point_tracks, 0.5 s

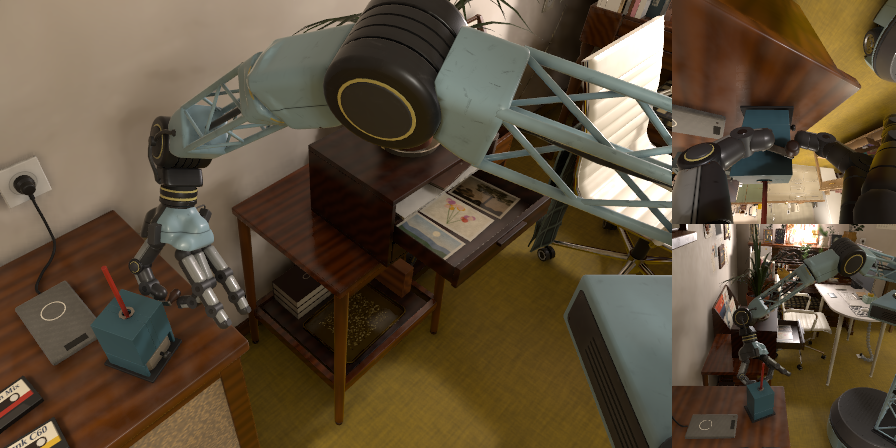R -286 135 926, -14 96 25, 93 21 -30, 24, tips 0 -24 158, 30 124 157, 0 23 161, -30 122 159. Camera 1571, 0 -72 -69
0: (174.8, 234.8, 0.896)
1: (159.8, 297.5, 0.932)
2: (180.9, 304.0, 0.920)
3: (0.000, -0.024, 0.158)
4: (0.030, 0.124, 0.157)
5: (0.000, 0.023, 0.161)
6: (-0.030, 0.122, 0.159)

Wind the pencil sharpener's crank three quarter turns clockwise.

0: (159.7, 218.6, 0.881)
1: (145.8, 283.2, 0.916)
2: (165.7, 289.1, 0.904)
4: (0.030, 0.125, 0.157)
5: (0.000, 0.020, 0.160)
6: (-0.030, 0.126, 0.156)
